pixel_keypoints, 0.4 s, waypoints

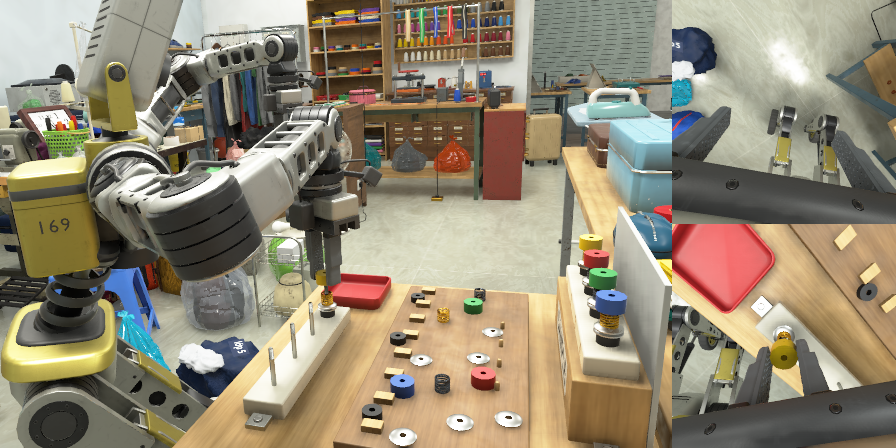R -16 72 804, 6 96 27, 65 17 -74, 27. L -109 -182 1261, 6 96 27, 38 23 -89, 110. Base. Camera 377, -6 -96 -27

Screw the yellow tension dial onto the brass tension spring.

R483458502484575490492580515 L447298500 B500500500
